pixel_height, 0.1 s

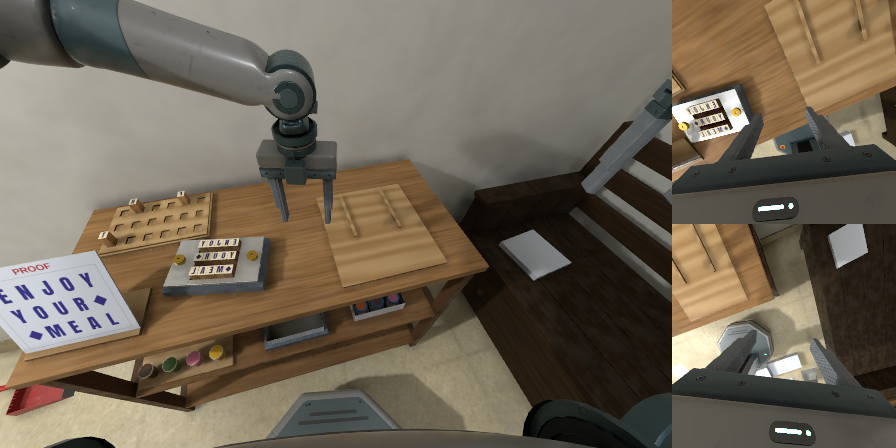R 447 254 286, 0 100 0, 97 0 -23, 100. L -63 397 363, 0 100 0, 100 0 -5, 80. Base. Camera 587, 0 76 65, 100 0 0

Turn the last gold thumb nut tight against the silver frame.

done
